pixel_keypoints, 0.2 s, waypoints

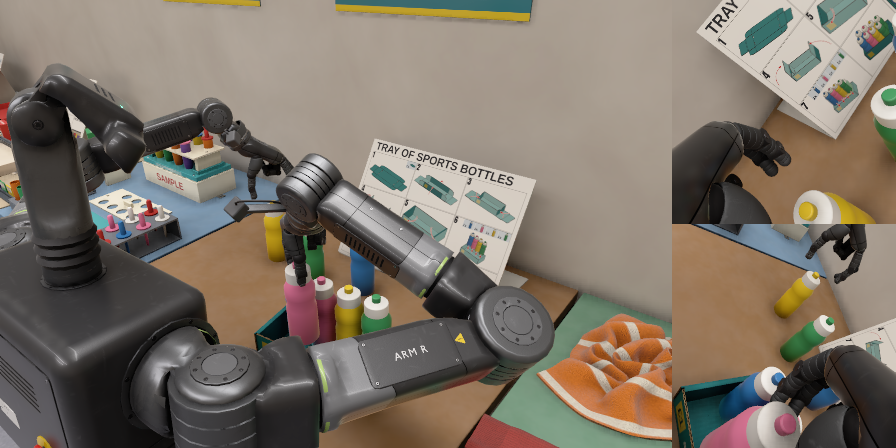R -63 77 874, 4 88 48, -22 -46 86, 35, tips 15 20 124, 24 71 126, 6 69 125, -10 43 56, -22 41 51. L -153 -80 1237, 5 88 47, -93 21 -29, 72, tips 15 -3 125, 24 -91 126, 7 -90 126, -10 -40 66, -22 -39 60. Base. Camera 699, -4 -88 -48

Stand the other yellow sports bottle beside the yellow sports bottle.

R458474510466577517462560502t501522495i499488497m501490497r500500500l501499501 L431383504422459506451450502t500489500i500510500m500512500r500500500l500500500 B500500500
